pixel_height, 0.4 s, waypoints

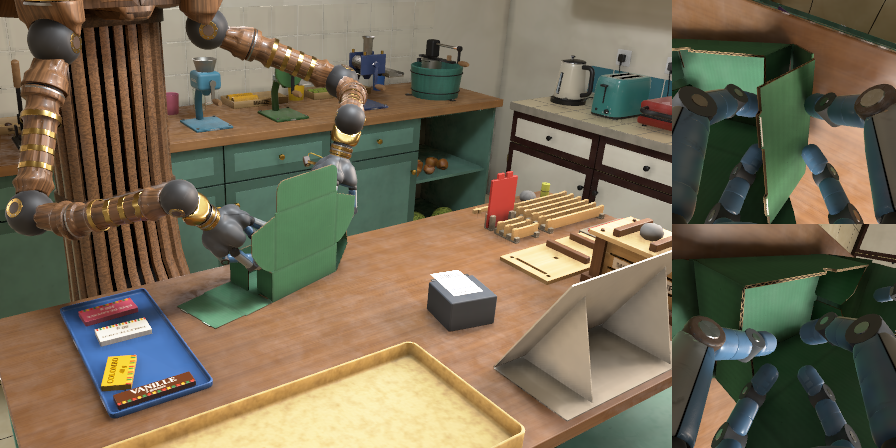R -172 709 1482, 54 68 49, 80 -60 -5, 39, tips 0 -24 174, 35 0 179, 0 35 179, -26 3 175. L -23 695 1658, -25 92 -29, -10 27 96, 62, tips 0 41 179, 40 0 179, 0 -41 179, -41 0 179. Base. Camera 807, 1 39 92, 100 -2 0

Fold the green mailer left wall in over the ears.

R259256087501499497511t500489504i500500500m500500500r491497504 L318221113507500494500t500500500i500500500m500499500r503499499
